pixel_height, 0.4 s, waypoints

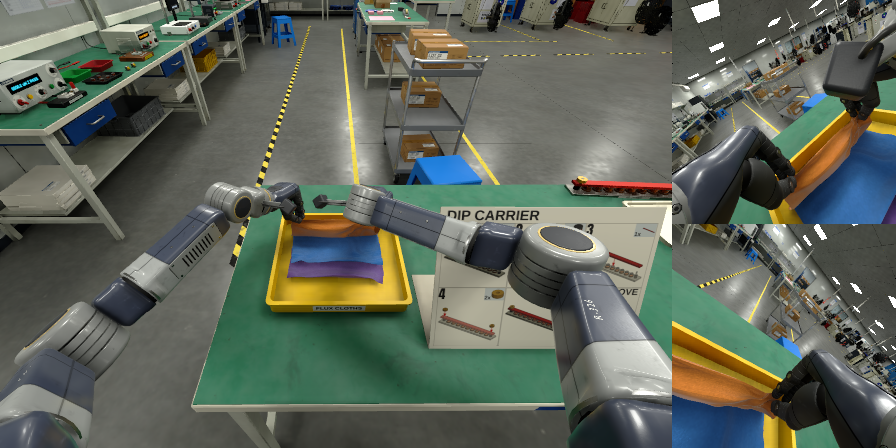R 93 521 584, 15 96 23, 21 -26 94, 0, tips 16 32 125, 23 46 124, 3 47 125, -13 47 122, -28 49 109. L -94 504 574, 29 93 22, -30 31 -90, 0, tips 16 -32 123, 21 -44 123, 5 -44 124, -12 -47 122, -28 -49 109. Base. Head 0 43. Camera 613, 0 68 73, 100 0 0

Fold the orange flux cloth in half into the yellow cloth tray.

R370228072500500500500t501520493i497492497m501495498r500501500l500500500 L299228084500500500500t501489497i499506498m500502499r500500500 B500500500 E501500
